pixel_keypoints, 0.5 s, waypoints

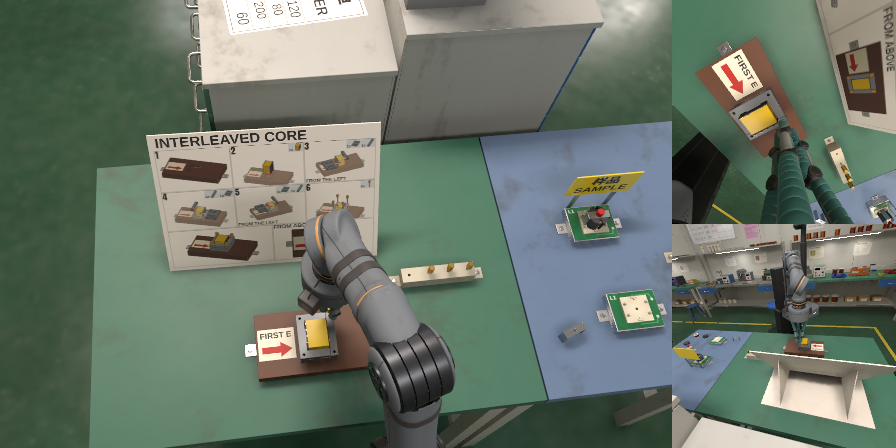R -10 154 1252, -2 44 90, -39 -83 40, 10. Base. Camera 2088, 5 -45 -89

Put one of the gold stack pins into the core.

R494593509495634510491620507 B500500500
